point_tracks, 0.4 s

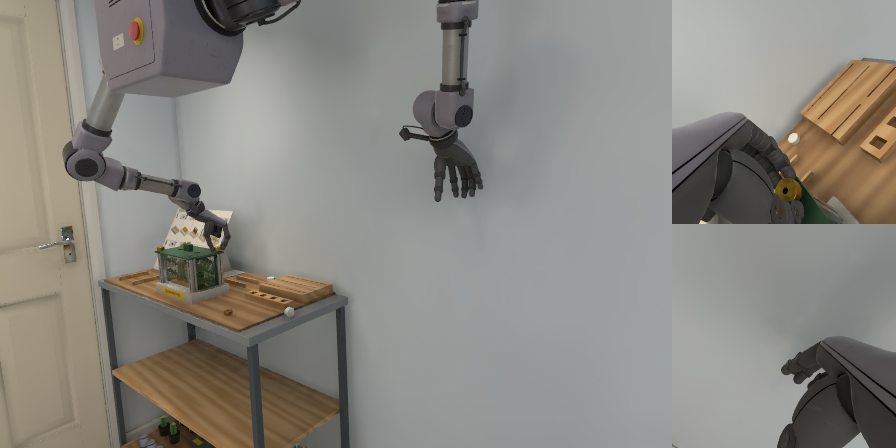R 277 -71 1036, 4 99 14, 66 -13 74, 96, tips 15 -12 123, 26 105 124, 5 106 125, -16 106 122, -40 102 103. L -414 80 1481, 3 99 15, -80 11 -59, 19, tips 15 -29 124, 22 -63 125, 5 -64 125, -12 -43 56, -28 -40 51. Base. Camera 453, -4 -99 -14
0: (448.7, 143.9, 1.019)
1: (437.1, 195.8, 0.993)
2: (459.1, 192.0, 1.079)
3: (0.015, -0.012, 0.123)
4: (0.026, 0.105, 0.124)
5: (0.005, 0.106, 0.125)
6: (-0.016, 0.106, 0.122)
7: (-0.040, 0.102, 0.103)
10: (214.2, 211.7, 1.464)
11: (211.1, 246.6, 1.470)
12: (221.9, 245.0, 1.493)
13: (0.015, -0.029, 0.124)
14: (0.022, -0.063, 0.125)
15: (0.005, -0.064, 0.125)
16: (-0.012, -0.043, 0.056)
17: (-0.028, -0.040, 0.051)
base: (0.000, 0.000, 0.000)

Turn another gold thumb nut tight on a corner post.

0: (448.7, 143.9, 1.019)
1: (437.2, 195.8, 0.993)
2: (459.1, 192.0, 1.079)
10: (213.9, 211.5, 1.465)
11: (213.0, 245.6, 1.484)
12: (219.4, 245.7, 1.480)
13: (0.016, -0.046, 0.119)
14: (0.021, -0.055, 0.122)
15: (0.005, -0.057, 0.122)
16: (-0.012, -0.042, 0.056)
